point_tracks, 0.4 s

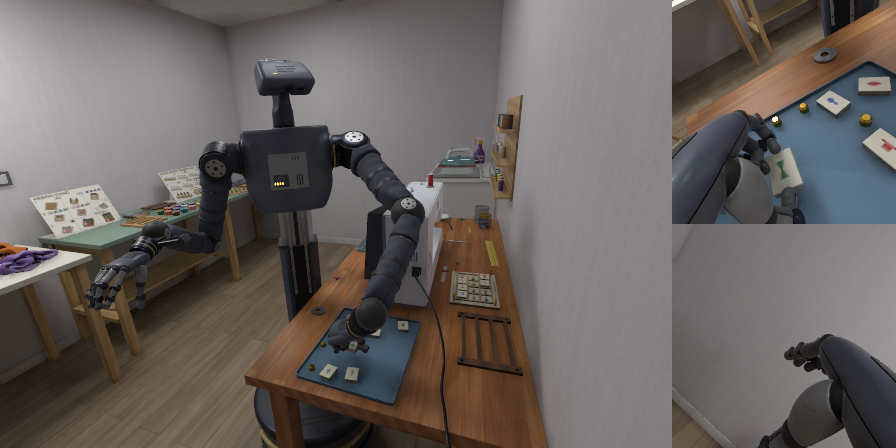R -501 189 767, 1 97 -24, -10 -24 -96, 96, tips 15 -12 123, 21 106 124, 4 106 125, -13 107 122, -28 104 102. L 42 344 906, 22 81 53, 85 10 -51, 24, tips 16 -19 107, 16 -74 107, 6 -44 68, -10 -40 60, -21 -39 54. Base. Camera 644, -7 -95 -30
0: (130.3, 252.6, 0.796)
1: (139.9, 303.0, 0.823)
2: (103.6, 302.8, 0.711)
3: (0.015, -0.012, 0.123)
4: (0.021, 0.106, 0.124)
5: (0.004, 0.106, 0.125)
6: (-0.013, 0.107, 0.122)
7: (-0.028, 0.104, 0.102)
10: (340.9, 317.9, 0.842)
11: (357.1, 348.5, 0.895)
12: (343.2, 343.8, 0.918)
13: (0.016, -0.019, 0.107)
14: (0.016, -0.074, 0.107)
15: (0.006, -0.044, 0.068)
16: (-0.010, -0.040, 0.060)
17: (-0.021, -0.039, 0.054)
base: (0.000, 0.000, 0.000)

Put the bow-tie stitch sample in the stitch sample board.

0: (130.4, 252.5, 0.796)
1: (139.9, 302.9, 0.823)
2: (103.7, 302.7, 0.711)
10: (372.2, 292.8, 0.834)
11: (386.5, 326.8, 0.881)
12: (378.8, 321.9, 0.903)
13: (0.016, -0.027, 0.105)
14: (0.017, -0.066, 0.105)
15: (0.006, -0.044, 0.064)
16: (-0.010, -0.041, 0.057)
17: (-0.021, -0.040, 0.052)
